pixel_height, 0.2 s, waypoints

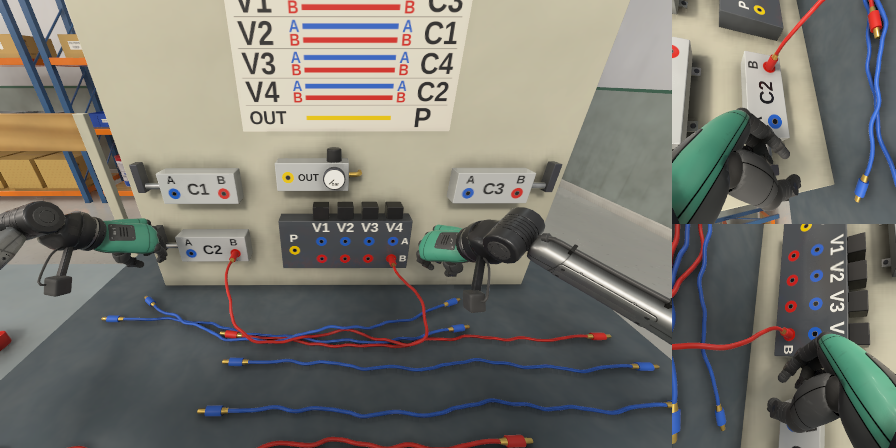R 216 358 482, 34 81 48, -81 -1 58, 10, tips 15 29 124, 16 66 125, 6 43 74, -10 40 66, -21 39 60. L -409 360 512, -27 81 51, -88 0 -47, 12, tips 16 -28 124, 15 -66 127, 7 -44 74, -10 -40 66, -21 -39 59. Base. Head 0 22. Camera 501, 0 46 89, 100 0 0

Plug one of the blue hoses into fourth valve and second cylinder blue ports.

R450277125501520499501t500500500i500500500m500501500r500500500l500500500 L140265129501484500499t499499500i499500500m500500500r500500500l500500500 B500500500
